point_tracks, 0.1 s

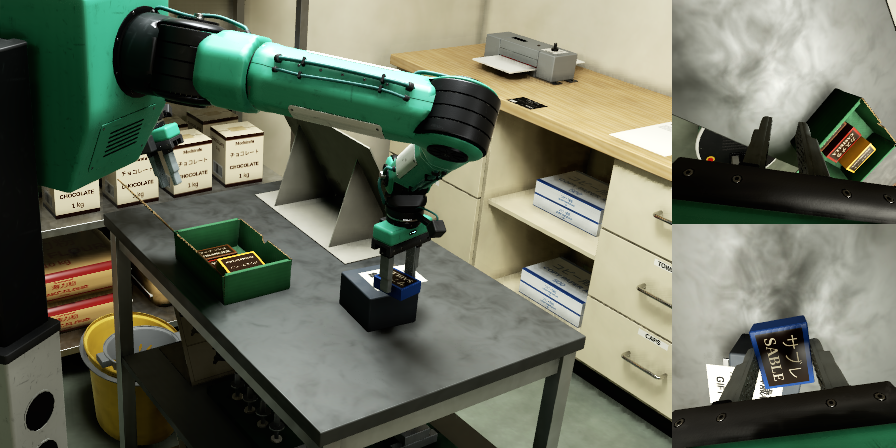R 114 103 1697, -6 90 42, -72 26 -64, 54. L -371 -97 2059, 28 92 26, 86 -13 -49, 26. Base. Camera 1763, 6 -91 -42
0: (402.6, 219.9, 1.646)
1: (410.3, 273.1, 1.720)
2: (383.1, 285.0, 1.673)
10: (150.9, 128.4, 2.028)
11: (177.1, 177.8, 2.047)
12: (161.0, 181.0, 2.070)
base: (0.000, 0.000, 0.000)

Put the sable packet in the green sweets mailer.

0: (372.8, 199.4, 1.664)
1: (379.9, 252.6, 1.740)
2: (355.7, 264.5, 1.690)
10: (150.7, 128.3, 2.027)
11: (176.9, 177.8, 2.047)
12: (160.9, 181.0, 2.070)
